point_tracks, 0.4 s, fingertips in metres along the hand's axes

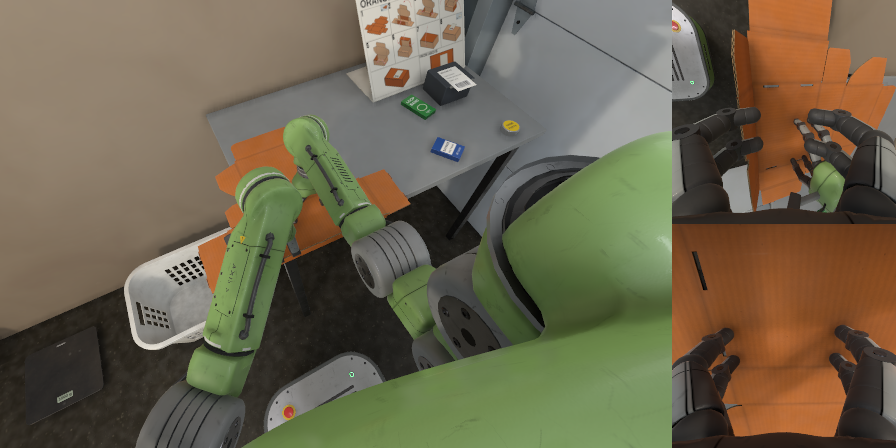R -61 -51 839, -1 50 86, -89 40 -24, 113, tips 18 -64 146, 18 65 146, -18 64 146, -18 -64 146. L -135 20 679, -16 21 96, -44 -89 13, 46, tips 18 31 131, 18 -31 130, -18 -31 131, -18 31 130. Base. Camera 1512, 0 -51 -86
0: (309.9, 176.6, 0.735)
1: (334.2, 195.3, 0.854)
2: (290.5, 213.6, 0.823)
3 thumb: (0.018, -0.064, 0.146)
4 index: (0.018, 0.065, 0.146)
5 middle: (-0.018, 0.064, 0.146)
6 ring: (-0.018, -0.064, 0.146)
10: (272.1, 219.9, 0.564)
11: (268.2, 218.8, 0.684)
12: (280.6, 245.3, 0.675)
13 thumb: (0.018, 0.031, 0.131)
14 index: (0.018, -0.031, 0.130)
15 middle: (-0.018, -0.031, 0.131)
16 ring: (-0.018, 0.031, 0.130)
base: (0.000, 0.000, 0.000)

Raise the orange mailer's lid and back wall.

0: (314.0, 179.0, 0.721)
1: (335.7, 196.1, 0.843)
2: (293.9, 213.8, 0.813)
3 thumb: (0.018, -0.063, 0.147)
4 index: (0.018, 0.059, 0.148)
5 middle: (-0.018, 0.064, 0.147)
6 ring: (-0.018, -0.062, 0.147)
10: (249.3, 207.1, 0.570)
11: (251.9, 217.2, 0.690)
12: (272.0, 236.4, 0.677)
15 middle: (-0.018, -0.030, 0.131)
